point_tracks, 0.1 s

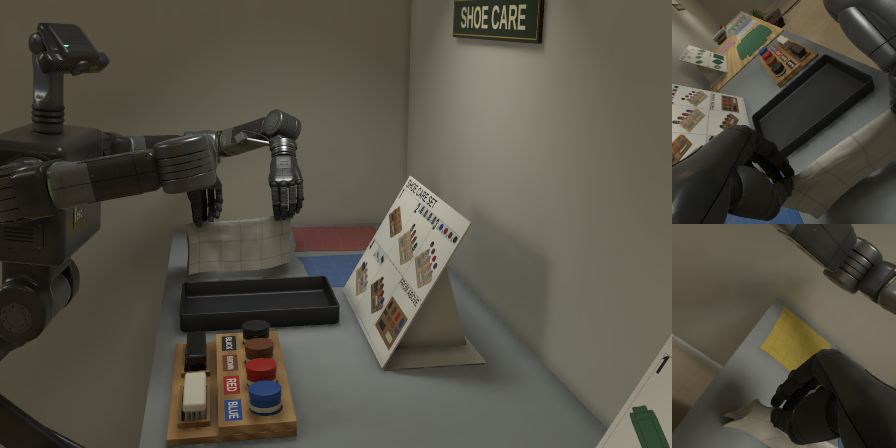R -321 -7 1830, -1 96 28, -14 -28 95, 0, tips 15 39 124, 21 53 125, 4 53 125, -12 48 122, -27 49 109. L -135 -24 1854, -1 97 24, -11 -24 96, 0, tips 16 -48 120, 20 -60 125, 4 -56 124, -12 -54 122, -28 -55 109. Base. Camera 602, 0 -97 -25
0: (195.5, 169.7, 1.796)
1: (197.7, 221.0, 1.821)
2: (197.9, 218.7, 1.840)
3: (0.015, 0.039, 0.124)
4: (0.021, 0.053, 0.125)
5: (0.004, 0.053, 0.125)
6: (-0.012, 0.048, 0.122)
7: (-0.027, 0.049, 0.109)
10: (277.4, 163.0, 1.825)
11: (277.8, 212.1, 1.864)
12: (278.2, 214.0, 1.845)
13: (0.016, -0.048, 0.120)
14: (0.020, -0.060, 0.125)
15: (0.004, -0.056, 0.124)
16: (-0.012, -0.054, 0.122)
17: (-0.028, -0.055, 0.109)
base: (0.000, 0.000, 0.000)

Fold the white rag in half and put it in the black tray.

0: (195.4, 169.7, 1.796)
1: (197.6, 221.0, 1.821)
2: (197.8, 218.6, 1.840)
3: (0.015, 0.041, 0.124)
4: (0.021, 0.052, 0.125)
10: (277.4, 163.0, 1.825)
11: (277.9, 212.1, 1.864)
12: (278.2, 214.0, 1.845)
13: (0.019, -0.071, 0.107)
14: (0.020, -0.041, 0.117)
15: (0.005, -0.049, 0.121)
